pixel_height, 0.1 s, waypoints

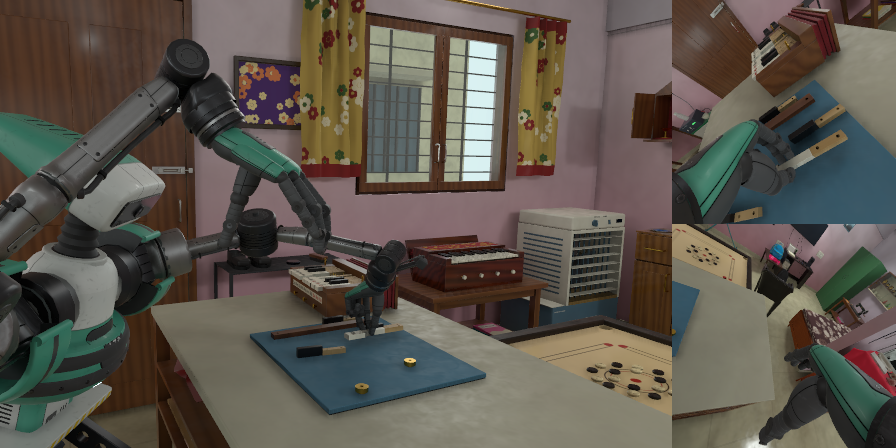R -75 108 645, 0 100 0, 100 0 -7, 96, tips 15 -12 123, 21 106 124, 4 106 125, -13 107 122, -28 104 102. L 85 420 1247, 1 100 0, 51 0 -86, 9, tips 15 -34 124, 24 -57 126, 7 -58 125, -10 -40 62, -21 -40 56. Base. Camera 466, 0 13 99, 100 -2 0

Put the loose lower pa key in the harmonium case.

R271239358 L355296101500500500491t501493498i499504499m500503499r500499497l500499497 B500501500
